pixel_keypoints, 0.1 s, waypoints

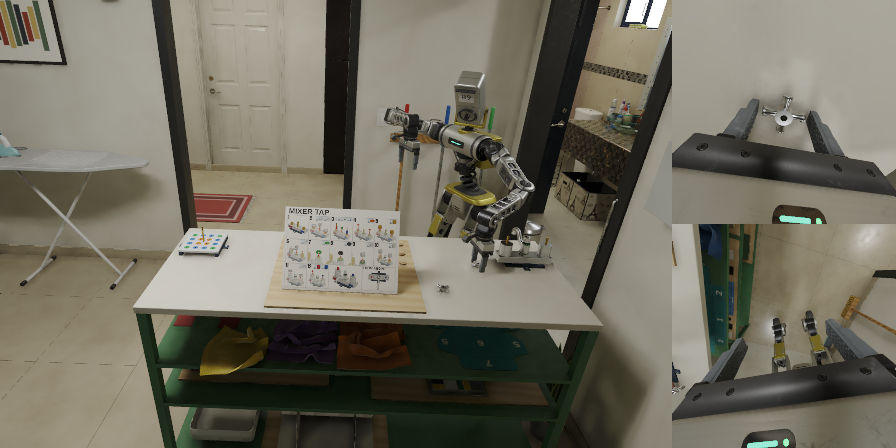R 351 -297 2134, -3 90 44, -43 -41 80, 110. L 580 165 1775, -3 90 44, -14 -44 89, 67. Base. Camera 927, 3 -90 -44

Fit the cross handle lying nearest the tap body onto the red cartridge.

R573373500 L645520500636553495644565505 B500500500
